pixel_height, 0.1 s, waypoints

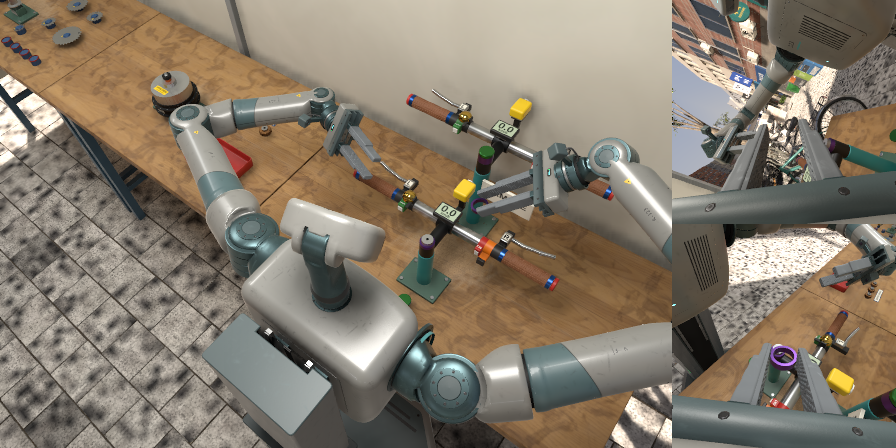R 231 912 672, -77 62 15, 19 -1 98, 35. L -6 942 818, 46 -2 -89, -44 86 -25, 40. Base. Camera 1279, -8 82 57, 100 9 0

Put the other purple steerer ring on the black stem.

R438216307500499501490 L369165337500500500500 B500500500
